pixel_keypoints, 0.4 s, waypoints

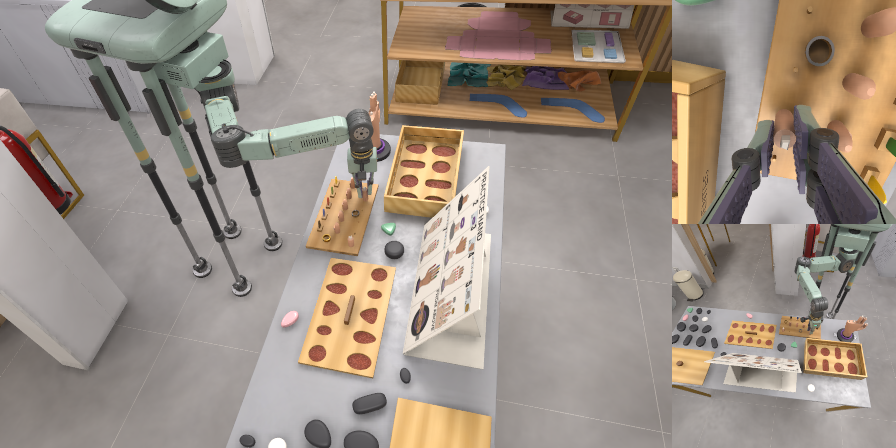R 89 -108 1495, 10 65 76, -99 3 11, 16. Base. Camera 1125, -10 -65 -75

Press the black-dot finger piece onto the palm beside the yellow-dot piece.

R525376481530421482524422481 B500500500
